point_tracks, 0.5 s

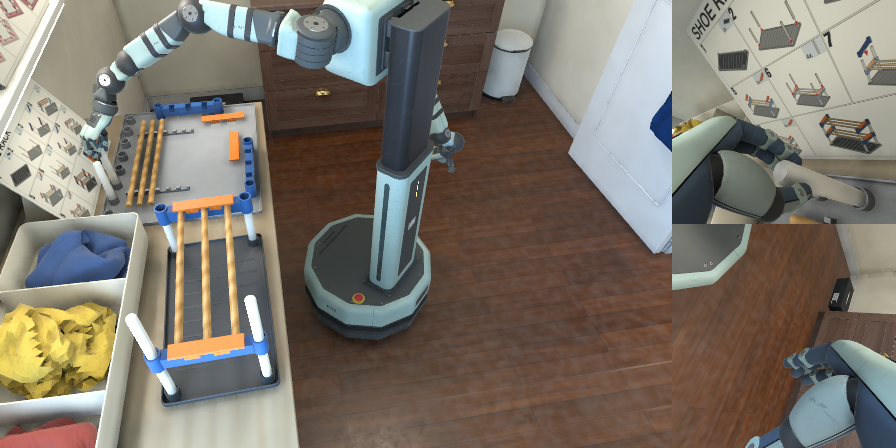R 409 -238 1971, 43 32 85, -85 -16 49, 81, tips 13 -10 103, 18 89 104, 3 90 105, -11 90 102. L -655 -204 1392, 1 68 74, 57 -61 55, 13, tips 13 -26 104, 20 -52 105, 5 -52 105, -8 -34 51. Base. Camera 1854, 0 -67 -74
0: (430.7, 149.1, 1.869)
1: (451.2, 163.9, 1.946)
2: (426.8, 161.2, 1.996)
3: (0.013, -0.010, 0.103)
4: (0.018, 0.089, 0.104)
5: (0.003, 0.090, 0.105)
6: (-0.011, 0.090, 0.102)
10: (83.5, 113.6, 1.304)
11: (104.7, 146.6, 1.401)
12: (94.8, 152.8, 1.383)
13: (0.013, -0.026, 0.104)
14: (0.020, -0.052, 0.105)
15: (0.005, -0.052, 0.105)
16: (-0.008, -0.034, 0.051)
base: (0.000, 0.000, 0.000)

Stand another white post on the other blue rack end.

0: (430.8, 149.1, 1.870)
1: (451.3, 163.9, 1.946)
2: (426.9, 161.2, 1.996)
10: (83.2, 94.5, 1.244)
11: (103.1, 131.3, 1.338)
12: (97.4, 135.4, 1.326)
13: (0.013, -0.037, 0.101)
14: (0.019, -0.046, 0.104)
15: (0.005, -0.046, 0.102)
16: (-0.008, -0.034, 0.049)
